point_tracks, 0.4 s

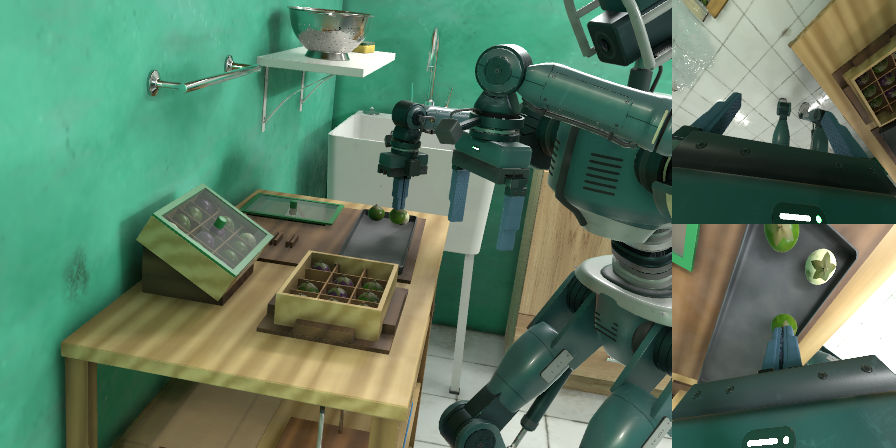R 147 -47 1772, -8 95 30, 83 -10 55, 2. L 193 3 1018, -9 95 30, -38 -31 87, 110. Base. Camera 1318, 9 -95 -30
0: (403.5, 152.6, 1.736)
1: (394.0, 203.1, 1.766)
2: (401.5, 202.4, 1.778)
10: (492.5, 137.3, 0.982)
11: (453.6, 210.9, 1.074)
12: (506.9, 241.1, 0.961)
base: (0.000, 0.000, 0.000)

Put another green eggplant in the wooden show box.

0: (388.0, 153.6, 1.641)
1: (378.7, 207.0, 1.671)
2: (385.9, 206.3, 1.682)
10: (492.1, 137.1, 0.982)
11: (453.2, 210.7, 1.074)
12: (506.5, 240.9, 0.961)
